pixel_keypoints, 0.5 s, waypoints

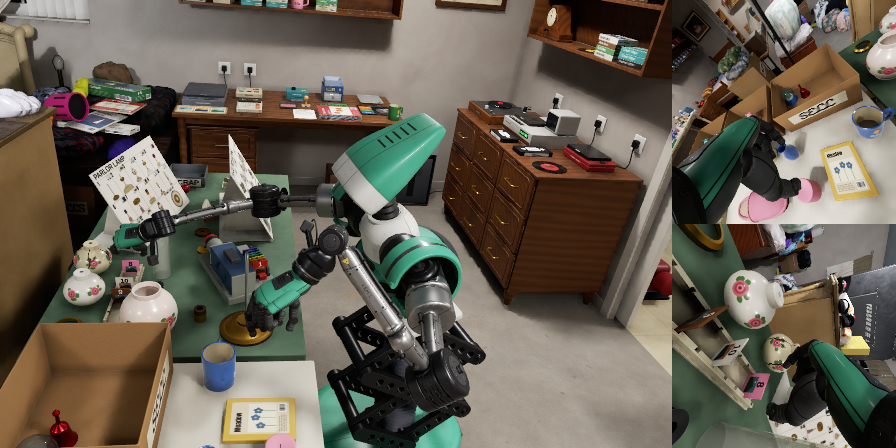R -625 87 1589, -25 42 87, -97 -8 -24, 39, tips 15 10 124, 15 84 126, 6 44 74, -10 40 66, -21 40 59. L -125 201 1014, -9 88 46, 94 -8 33, 37, tips 15 -11 124, 15 -83 126, 6 -43 74, -10 -40 66, -21 -39 60. Base. Camera 1701, 8 -88 -46

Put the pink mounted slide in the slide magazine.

R289518512301539512285537514t500500500i500499500m500500500r500500500l500500499 L437576500450650501420657499t499500500i500500500m500500500r500500499l500500500 B500500500
